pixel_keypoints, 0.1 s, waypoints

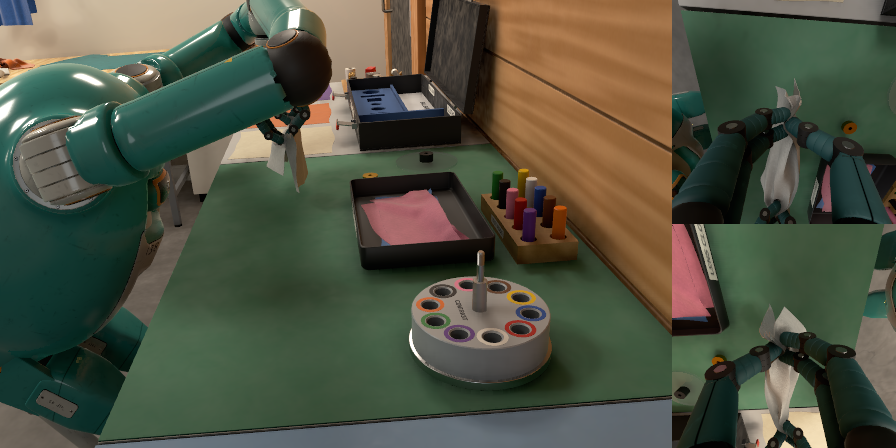R -98 -158 1111, 6 92 40, -100 7 -1, 0, tips 0 -11 143, 12 4 142, -12 0 146. L -100 -223 1266, 8 91 41, 100 -9 1, 0, tips 0 10 142, 12 -1 143, -12 -1 146. Base. Camera 433, -7 -91 -40

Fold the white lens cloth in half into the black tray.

R440267496452366496441367496t500520488i500490495m500478487 L445247497457335497447336497t500480489i500514492m500522487 B500500500
